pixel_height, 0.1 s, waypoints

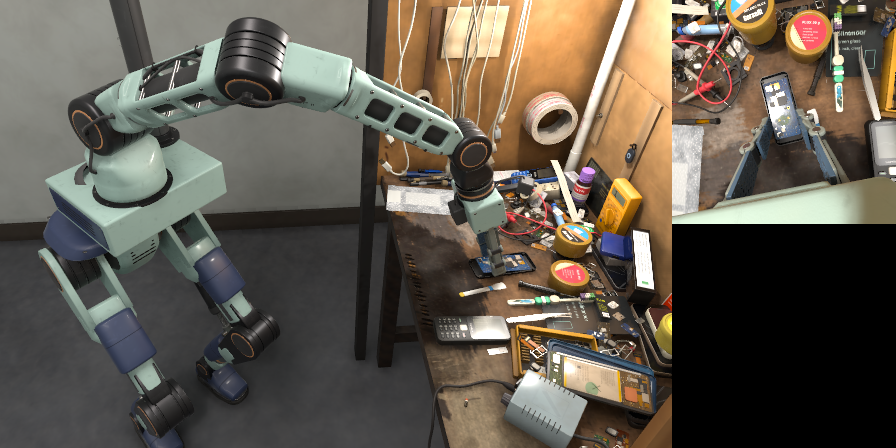R 304 694 728, 35 93 6, 17 0 -98, 43. Camera 727, 0 64 77, 100 0 0

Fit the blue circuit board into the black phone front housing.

R491255034499502500507
